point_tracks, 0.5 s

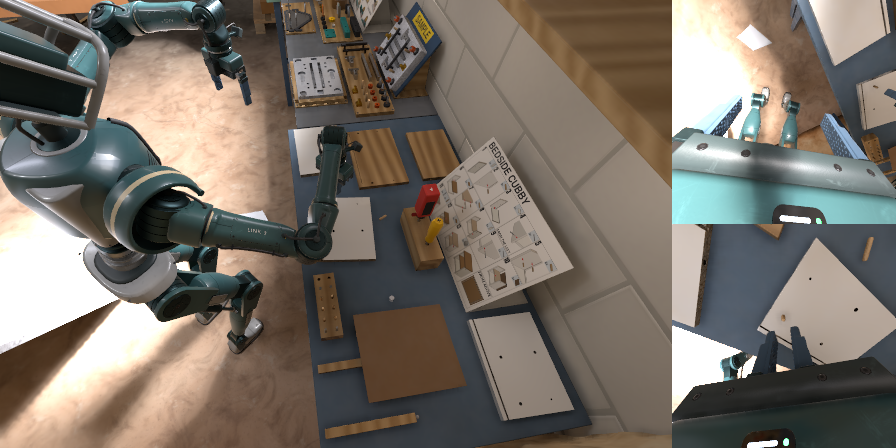R -5 -116 1003, 0 54 84, 76 54 -36, 20. L -304 -387 916, -1 53 85, 81 50 -31, 110. Base. Camera 1712, 1 -53 -85
0: (333.3, 160.7, 0.902)
1: (328.9, 184.1, 1.010)
2: (338.3, 190.3, 0.996)
10: (219.6, 50.9, 0.815)
11: (248.0, 100.0, 0.896)
12: (216.8, 83.6, 0.936)
base: (0.000, 0.000, 0.000)

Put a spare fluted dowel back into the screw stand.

0: (344.6, 179.8, 0.887)
1: (347.1, 193.8, 1.005)
2: (357.2, 202.1, 0.986)
10: (219.6, 50.9, 0.815)
11: (248.0, 100.1, 0.896)
12: (216.8, 83.7, 0.936)
